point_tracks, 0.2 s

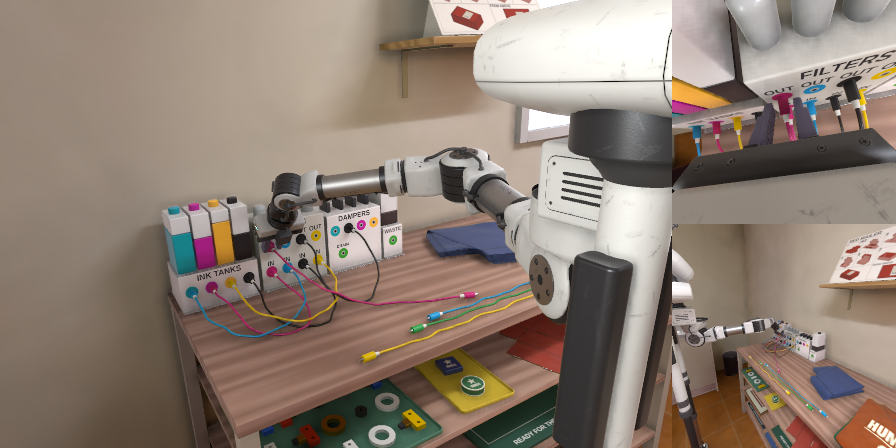R -159 54 1183, -27 54 79, 88 -20 44, 27. Base. Camera 532, -6 -95 -31
0: (279.5, 217.9, 1.087)
1: (262.1, 246.7, 1.173)
2: (279.7, 242.5, 1.193)
base: (0.000, 0.000, 0.000)

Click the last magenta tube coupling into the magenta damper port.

0: (281.3, 211.4, 1.072)
1: (264.0, 240.9, 1.158)
2: (281.8, 236.8, 1.178)
